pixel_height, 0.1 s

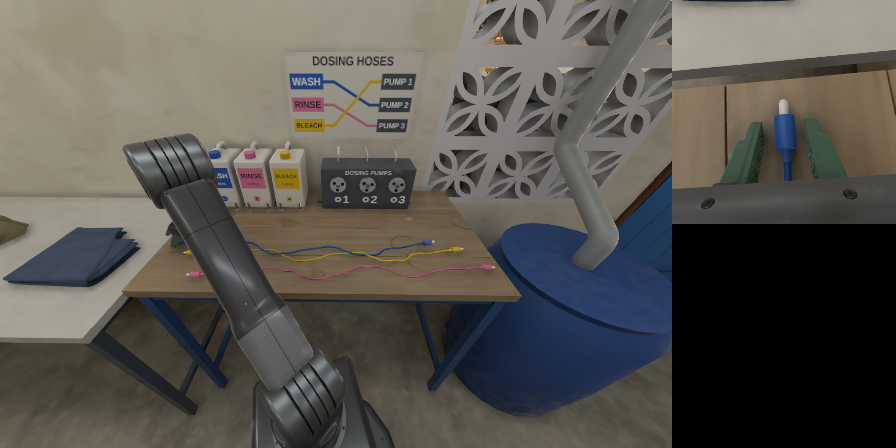R -568 538 603, -57 82 1, 2 0 100, 34. Base. Camera 553, 0 61 79, 100 0 0

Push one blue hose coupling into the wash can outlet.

R177240016500500500466 B500500500
